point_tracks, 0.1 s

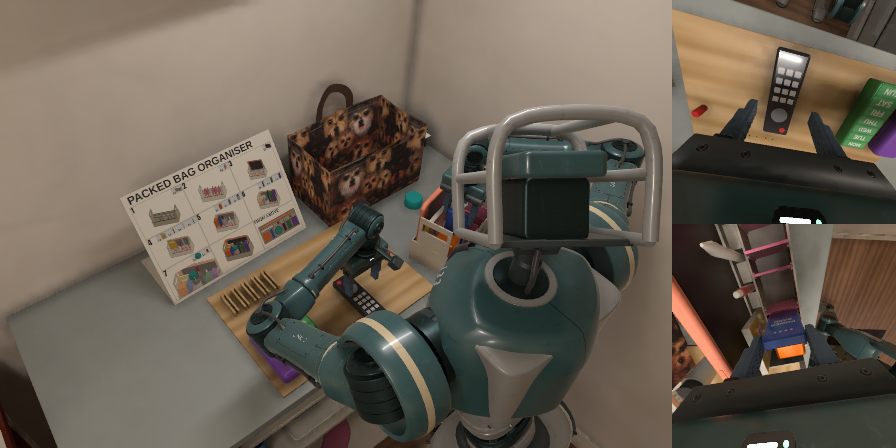R 312 -24 1343, -1 71 71, 79 43 -42, 57. L 63 141 1277, -1 70 71, -78 45 -45, 71. Base. Camera 1102, 1 -70 -72
0: (466.6, 177.2, 1.258)
1: (444.5, 207.1, 1.359)
2: (471.7, 220.0, 1.326)
10: (363.3, 248.1, 1.191)
11: (346.5, 290.8, 1.256)
12: (375.0, 272.0, 1.297)
base: (0.000, 0.000, 0.000)

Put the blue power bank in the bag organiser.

0: (465.1, 184.0, 1.274)
1: (445.1, 213.8, 1.373)
2: (468.5, 225.1, 1.344)
